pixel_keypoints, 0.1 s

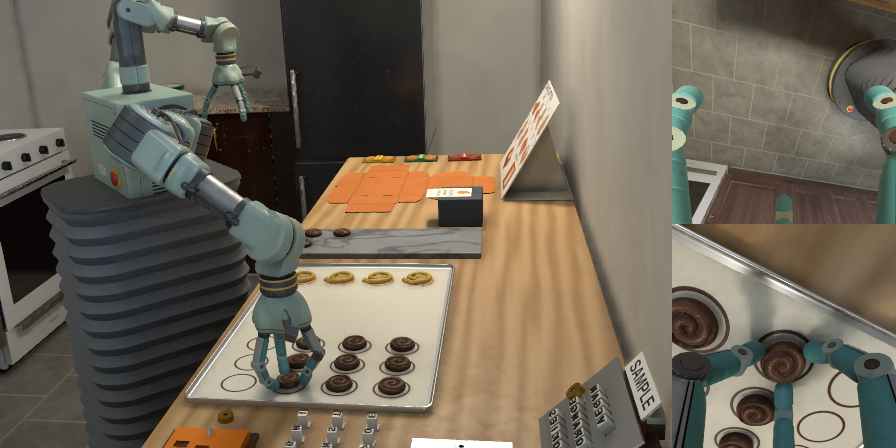R -79 247 1311, 7 95 31, -96 -2 28, 40, tips 0 -28 146, 24 14 146, -24 14 146. L -314 -331 2419, 7 95 30, 53 23 -82, 142, tips 0 82 147, 71 -41 147, -71 -41 147. Base. Camera 651, -7 -95 -31

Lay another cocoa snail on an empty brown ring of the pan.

R444624501464727502438724499t500501500i498500500m502499500 L391275500407340500385330500 B500500500
